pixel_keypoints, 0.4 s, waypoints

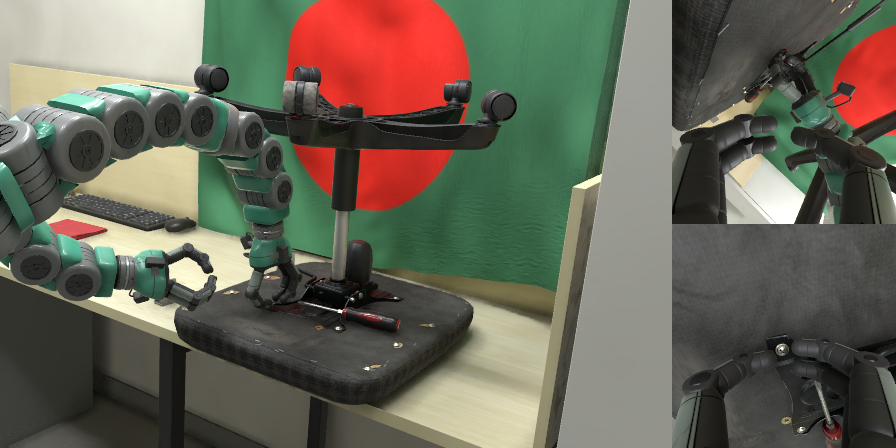R -122 160 1440, 4 94 33, 67 -27 69, 14, tips 0 -16 130, 12 15 131, -12 15 130. L -223 96 1325, 88 7 47, -23 -80 55, 12, tips 0 15 129, 12 -14 130, -12 -14 130. Camera 591, 7 -97 -25

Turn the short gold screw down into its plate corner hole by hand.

R434533504441622499437610508t500500500i500500500m500499499 L313572500377563501379590499t500500500i500500500m500500500
